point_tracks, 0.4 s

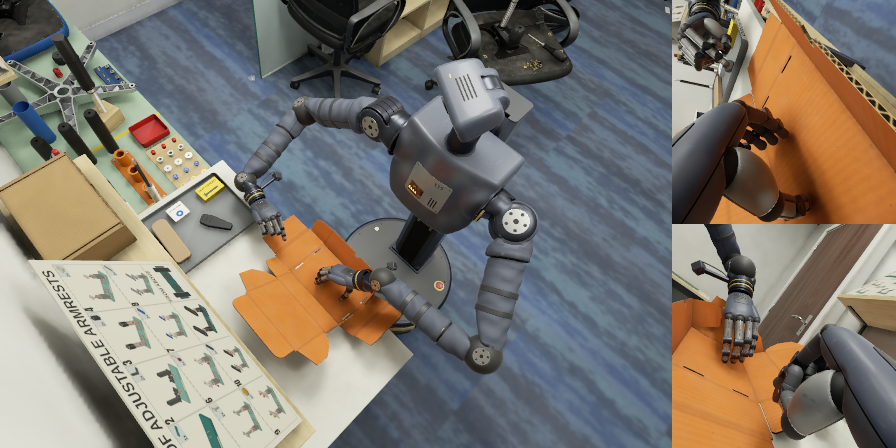R -171 41 1322, 36 88 31, 41 15 -90, 0, tips 24 48 83, 16 53 126, 6 44 76, -10 39 71, -22 38 64. L -10 204 1308, -40 64 66, 67 69 -27, 66, tips 15 -6 124, 21 -87 126, 4 -87 125, -12 -88 121, -28 -89 109. Base. Camera 2015, 7 -45 -89
0: (266.1, 202.1, 1.285)
1: (280.7, 235.1, 1.331)
2: (282.5, 236.2, 1.313)
3: (0.024, 0.048, 0.083)
4: (0.016, 0.053, 0.126)
5: (0.006, 0.044, 0.076)
6: (-0.010, 0.039, 0.071)
7: (-0.022, 0.038, 0.064)
10: (347.7, 265.6, 1.229)
11: (341.1, 297.2, 1.297)
12: (322.9, 277.4, 1.320)
13: (0.015, -0.006, 0.124)
14: (0.021, -0.087, 0.126)
15: (0.004, -0.087, 0.125)
16: (-0.012, -0.088, 0.121)
17: (-0.028, -0.089, 0.109)
base: (0.000, 0.000, 0.000)

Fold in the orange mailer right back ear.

0: (258.1, 207.4, 1.276)
1: (270.9, 239.7, 1.332)
2: (272.6, 241.5, 1.315)
3: (0.022, 0.044, 0.081)
4: (0.017, 0.048, 0.125)
5: (0.006, 0.043, 0.075)
6: (-0.010, 0.040, 0.066)
7: (-0.022, 0.038, 0.060)
10: (347.0, 266.3, 1.238)
11: (341.4, 298.2, 1.304)
12: (323.2, 278.5, 1.330)
14: (0.026, -0.089, 0.126)
16: (-0.012, -0.087, 0.121)
